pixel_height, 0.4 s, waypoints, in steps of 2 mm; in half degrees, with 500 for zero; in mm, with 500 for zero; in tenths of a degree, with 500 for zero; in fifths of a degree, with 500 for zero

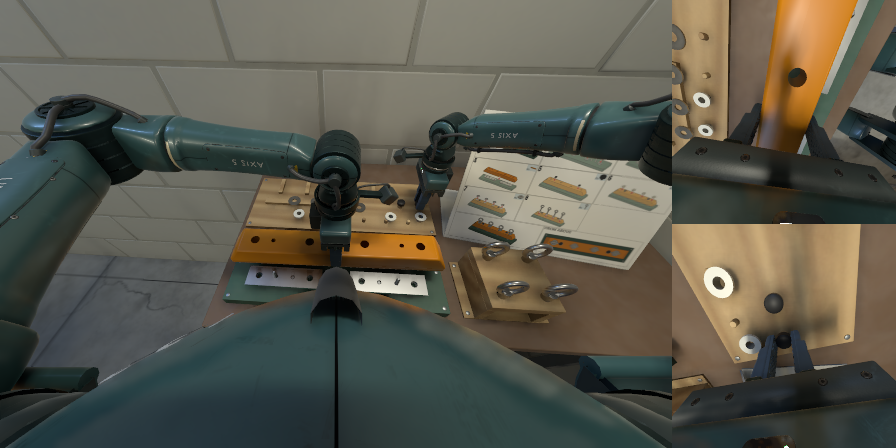R 234 455 435, 0 100 -1, 7 0 100, 21. L 2 389 246, 0 100 0, -5 0 -100, 58. Base. Head 0 52. Camera 1329, 0 79 62, 100 0 0

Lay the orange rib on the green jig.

R419201437500500500492 L334263475500501500490 B500500500 E501500
